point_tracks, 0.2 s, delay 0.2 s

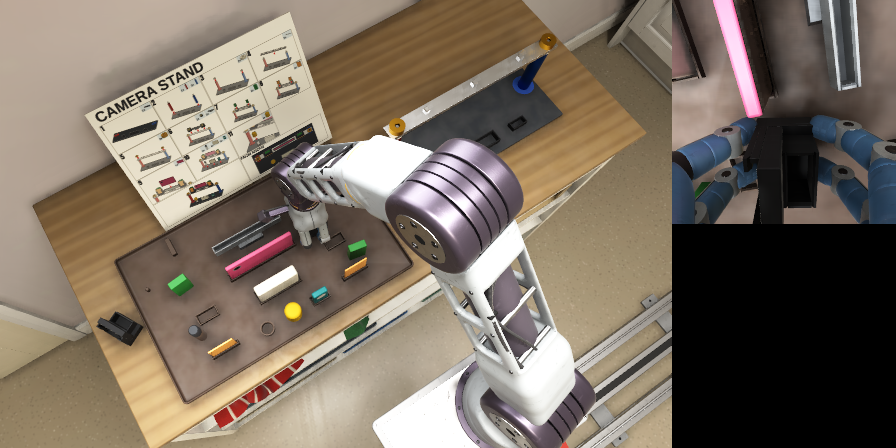R -58 3 1122, -1 34 94, -36 -88 32, 38, tips 18 -26 146, 18 27 146, -18 27 146, -18 -27 146. Camera 1097, 0 -34 -94
0: (304.3, 202.5, 1.009)
1: (311.8, 236.7, 1.113)
2: (302.2, 212.3, 1.131)
3: (0.018, -0.026, 0.146)
4: (0.018, 0.027, 0.146)
5: (-0.018, 0.027, 0.146)
6: (-0.018, -0.027, 0.146)

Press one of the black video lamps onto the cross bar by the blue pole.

0: (335.0, 162.3, 0.945)
1: (338.6, 199.1, 1.051)
2: (330.3, 180.6, 1.065)
3: (0.018, -0.007, 0.139)
4: (0.018, -0.001, 0.135)
5: (-0.018, -0.003, 0.135)
6: (-0.018, 0.003, 0.135)
